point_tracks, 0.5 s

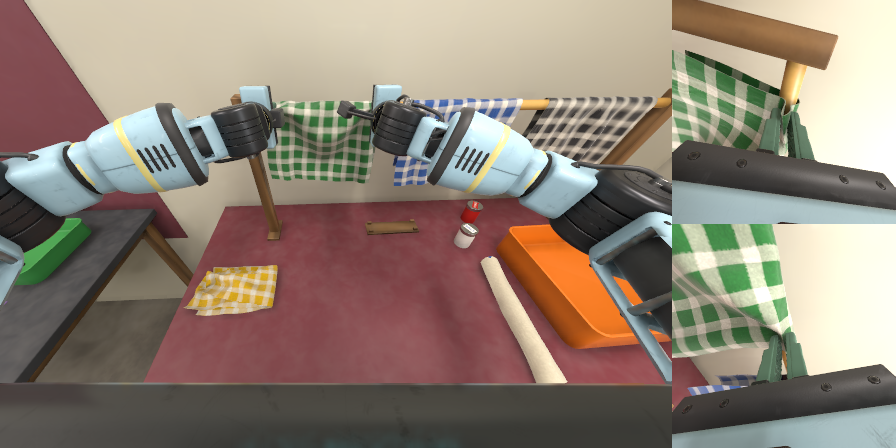R 96 -277 542, -3 -58 82, -1 -82 -58, 8. L -154 -271 537, 0 -57 82, 0 -82 -57, 11. Base. Head 0 45. Camera 1430, 0 -71 -70
0: (385.3, 117.8, 0.444)
1: (373.9, 114.7, 0.550)
2: (375.0, 101.8, 0.534)
10: (256.2, 119.4, 0.438)
11: (269.8, 102.6, 0.528)
12: (272.0, 116.9, 0.546)
base: (0.000, 0.000, 0.000)
head: (0.001, 0.782)

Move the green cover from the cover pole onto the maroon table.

0: (385.8, 118.7, 0.440)
1: (374.3, 114.7, 0.545)
2: (375.3, 103.1, 0.531)
10: (255.4, 119.8, 0.434)
11: (269.5, 104.9, 0.527)
12: (271.2, 115.6, 0.540)
